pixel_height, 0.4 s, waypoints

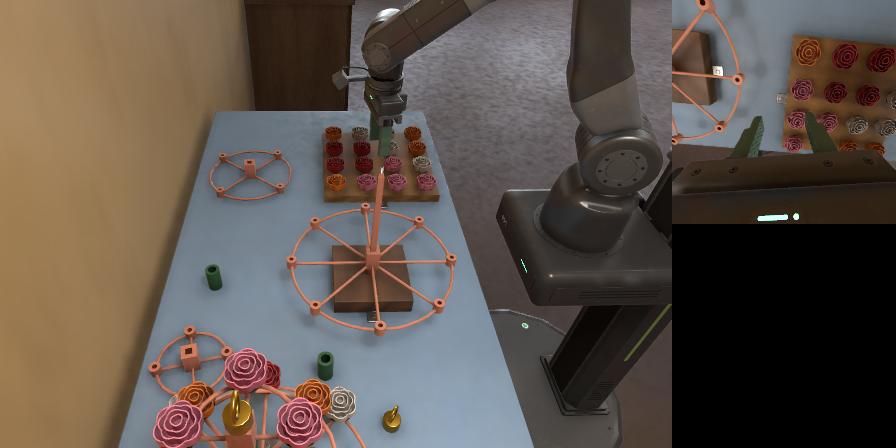R 102 557 855, 0 100 -1, -22 1 98, 52. Base. Camera 727, 1 68 73, 100 -2 0

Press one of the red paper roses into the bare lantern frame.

R363140103501495500500 B500500500
